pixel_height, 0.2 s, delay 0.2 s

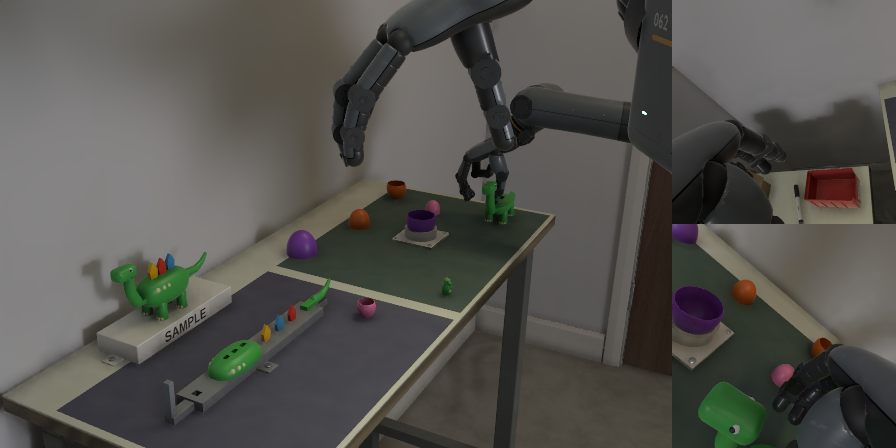R 291 574 1557, 1 100 -1, -88 1 47, 36, tips 18 20 123, 26 73 125, 6 73 125, -13 40 67. L 69 177 608, 0 100 0, 100 0 8, 96, tips 17 13 122, 29 -106 123, 6 -107 125, -18 -107 121. Base. Camera 631, 0 38 93, 100 0 0

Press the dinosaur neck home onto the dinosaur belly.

R481187070500500501499t499500501i500500500m500500500r500500500 L424132456500500500500 B500500500
